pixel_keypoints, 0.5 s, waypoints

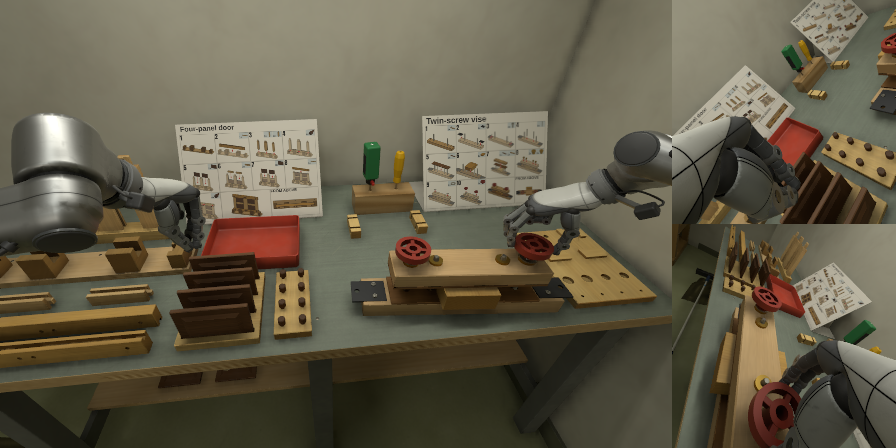R 410 42 674, 2 79 61, -89 -27 37, 64, tips 12 11 134, 25 91 136, 6 91 135, -11 44 63. L -251 31 559, 0 79 61, -32 57 -75, 0, tips 18 -45 134, 26 -55 135, 6 -53 135, -11 -45 65. Base. Head -1 37. Camera 1419, 0 -79 -61

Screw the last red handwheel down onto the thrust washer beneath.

R718457500706547482685514516t500511500i500495500m500495499r500502498 L332435502t500497499i499502499m500500500r500500500 B500500500 E499500
